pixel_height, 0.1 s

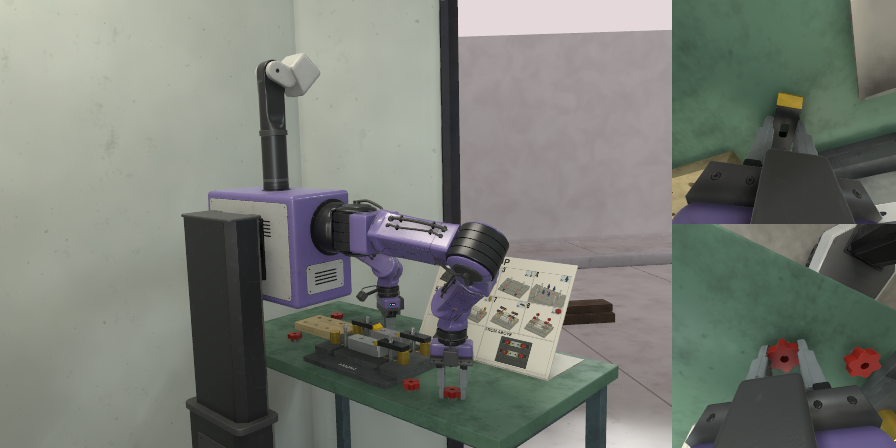R 248 596 1407, 0 100 0, -97 0 25, 38. L 138 600 1869, 0 100 0, 20 0 -98, 30. Base. Camera 613, -1 13 99, 100 4 0

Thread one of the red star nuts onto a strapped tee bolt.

R451391016500500500462 L388334013500500500471 B500500500
